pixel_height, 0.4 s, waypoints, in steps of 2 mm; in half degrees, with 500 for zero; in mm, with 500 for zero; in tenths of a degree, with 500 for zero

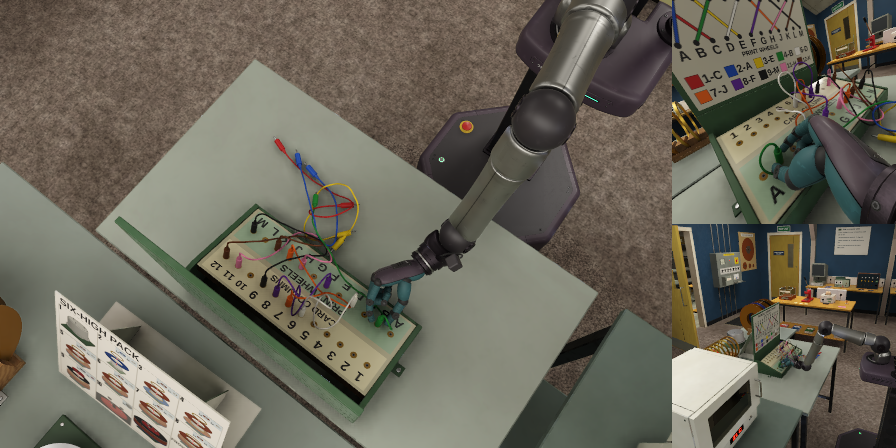R 84 1301 235, -26 48 -84, -96 -23 17, 10, tips 16 29 124, 15 65 125, 6 44 69, -10 41 63, -21 39 57. Base. Camera 2192, -1 95 32, 100 1 0

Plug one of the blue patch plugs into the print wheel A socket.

R380315448500500501496t499505499i500496499m500499504r500499503l501500501 B500500500
